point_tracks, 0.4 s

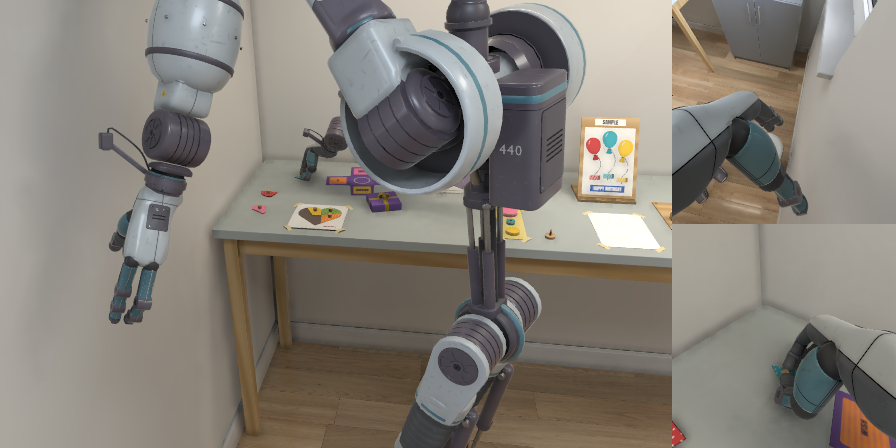R -114 -160 2048, -41 83 36, -12 -45 89, 0, tips 24 45 133, 27 72 135, 9 54 84. L -358 88 979, -55 62 56, -28 -76 58, 119, tips 21 14 152, 30 -130 154, 6 -130 154. Base. Camera 788, -2 -89 -45
0: (316.0, 146.3, 2.004)
1: (302.2, 177.9, 2.039)
2: (301.8, 175.8, 2.057)
3: (0.024, 0.045, 0.133)
4: (0.027, 0.072, 0.135)
5: (0.009, 0.054, 0.084)
10: (145.2, 231.9, 0.912)
11: (115.7, 243.5, 1.019)
12: (121.1, 312.3, 0.938)
13: (0.021, 0.014, 0.152)
14: (0.030, -0.130, 0.154)
15: (0.006, -0.130, 0.154)
base: (0.000, 0.000, 0.000)

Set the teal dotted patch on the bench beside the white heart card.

0: (315.2, 137.7, 1.980)
1: (300.9, 169.4, 2.019)
2: (301.1, 167.2, 2.038)
3: (0.025, 0.047, 0.132)
4: (0.027, 0.071, 0.134)
5: (0.009, 0.055, 0.084)
10: (145.2, 231.8, 0.912)
11: (115.6, 243.4, 1.019)
12: (121.1, 312.2, 0.938)
